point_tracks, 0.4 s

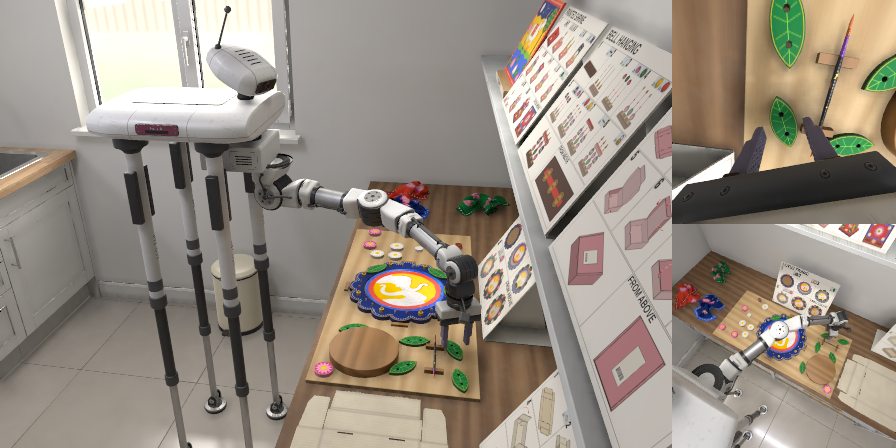R 323 317 1546, 2 90 43, -98 10 -17, 52. Base. Camera 1005, -2 -90 -43
0: (457.7, 302.8, 1.494)
1: (467.0, 338.4, 1.552)
2: (441.8, 342.0, 1.540)
base: (0.000, 0.000, 0.000)

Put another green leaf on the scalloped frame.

0: (458.7, 304.2, 1.488)
1: (468.1, 339.8, 1.545)
2: (442.8, 343.5, 1.534)
